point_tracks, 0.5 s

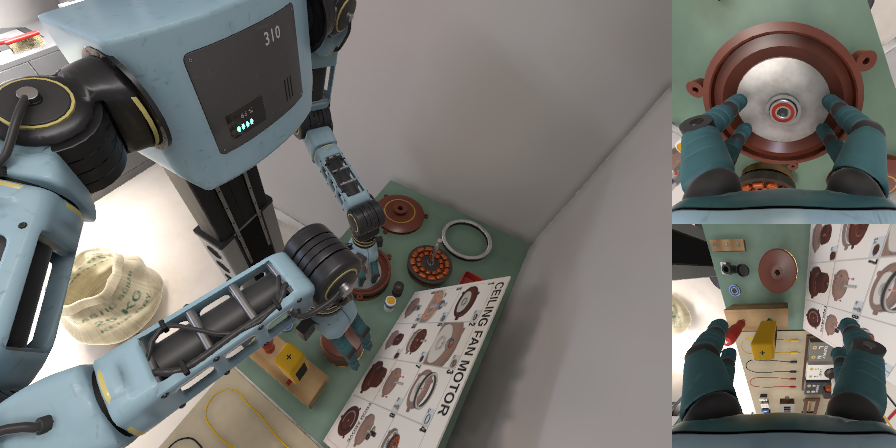R -13 175 511, 1 60 80, 80 47 -37, 112, tips 19 -66 131, 19 66 131, -19 66 131, -19 -66 131. L 74 120 865, 3 61 79, -24 -76 60, 77, tips 19 47 131, 19 -46 131, -19 -46 131, -19 47 131. Base. Camera 1583, -2 -61 -79
0: (324.2, 299.2, 0.415)
1: (297.3, 305.6, 0.536)
2: (360.0, 352.9, 0.487)
3: (0.019, -0.066, 0.131)
4: (0.019, 0.066, 0.131)
5: (-0.019, 0.066, 0.131)
6: (-0.019, -0.066, 0.131)
10: (363.0, 241.6, 0.771)
11: (356.2, 251.5, 0.895)
12: (366.4, 280.7, 0.836)
13: (0.019, 0.047, 0.131)
14: (0.019, -0.046, 0.131)
15: (-0.019, -0.046, 0.131)
16: (-0.019, 0.047, 0.131)
base: (0.000, 0.000, 0.000)

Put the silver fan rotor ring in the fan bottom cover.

0: (324.2, 299.2, 0.415)
1: (297.2, 305.6, 0.535)
2: (359.9, 352.9, 0.487)
10: (377.8, 214.5, 0.702)
11: (366.3, 229.6, 0.825)
12: (382.4, 258.8, 0.768)
14: (0.019, -0.047, 0.131)
15: (-0.019, -0.047, 0.131)
